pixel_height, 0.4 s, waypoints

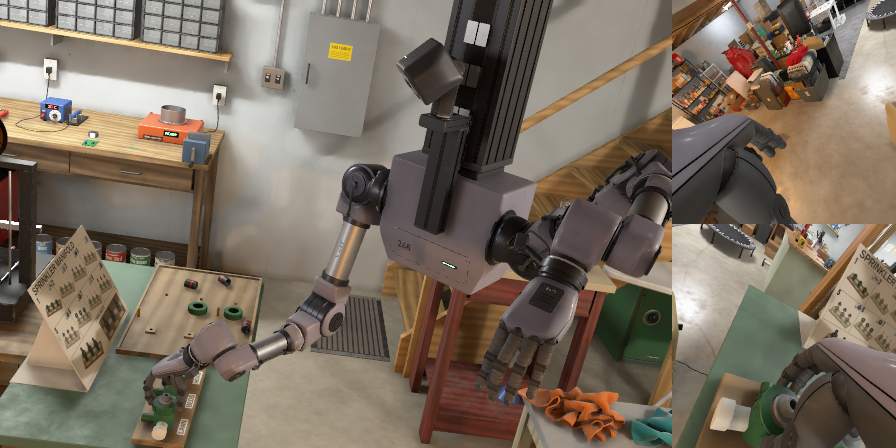R -233 1067 1470, 0 100 -1, -94 1 33, 50, tips 14 13 124, 23 78 125, 5 79 125, -12 43 55, -28 40 51. L 322 513 880, 0 100 0, 63 0 78, 96, tips 15 12 123, 26 -105 124, 5 -106 125, -16 -106 122, -40 -102 103. Base. Camera 1148, 6 36 93, 99 -16 0

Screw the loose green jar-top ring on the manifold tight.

R164401080501607499485t502527494i499487498m500487497r500499501l500500500 L507370634500500500500 B500500500
